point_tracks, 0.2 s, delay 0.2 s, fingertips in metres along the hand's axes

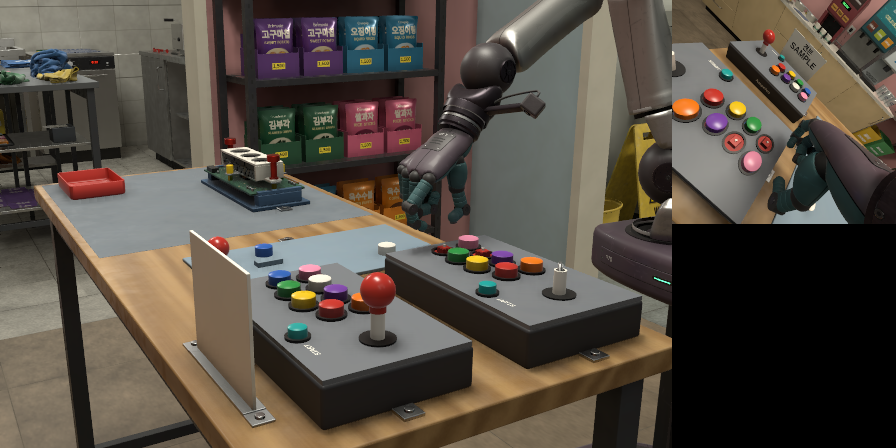R 139 7 1053, 2 96 27, -77 19 -61, 29, tips 16 16 107, 16 77 108, 6 43 74, -10 41 66, -22 39 59. Camera 363, -1 -96 -28
0: (437.7, 141.8, 1.020)
1: (448.2, 225.0, 1.068)
2: (423.5, 231.9, 1.038)
3 thumb: (0.016, 0.016, 0.107)
4 index: (0.016, 0.077, 0.108)
5 middle: (0.006, 0.043, 0.074)
6 ring: (-0.010, 0.041, 0.066)
7 little: (-0.022, 0.039, 0.059)

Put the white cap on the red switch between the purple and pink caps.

0: (394.1, 157.4, 1.106)
1: (407.8, 235.0, 1.148)
2: (378.3, 238.8, 1.131)
3 thumb: (0.016, 0.017, 0.107)
5 middle: (0.006, 0.043, 0.073)
7 little: (-0.021, 0.039, 0.059)
